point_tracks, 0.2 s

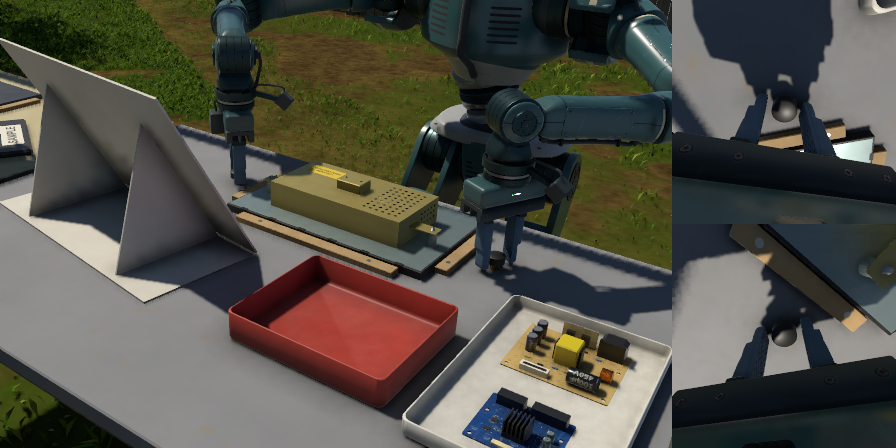R -174 -93 1306, -3 90 44, 23 43 -87, 38. L 230 46 1054, -2 90 44, -89 18 -41, 38. Base. Camera 520, 3 -90 -44
0: (235.0, 105.4, 1.254)
1: (235.4, 164.9, 1.331)
2: (239.2, 177.0, 1.281)
10: (505.3, 177.5, 1.001)
11: (478.8, 259.1, 1.042)
12: (511.1, 250.9, 1.066)
base: (0.000, 0.000, 0.000)

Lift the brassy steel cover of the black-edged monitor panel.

0: (235.2, 105.6, 1.253)
1: (243.3, 165.2, 1.332)
2: (231.0, 177.0, 1.281)
10: (505.4, 177.2, 1.001)
11: (478.7, 258.7, 1.042)
12: (511.4, 250.8, 1.066)
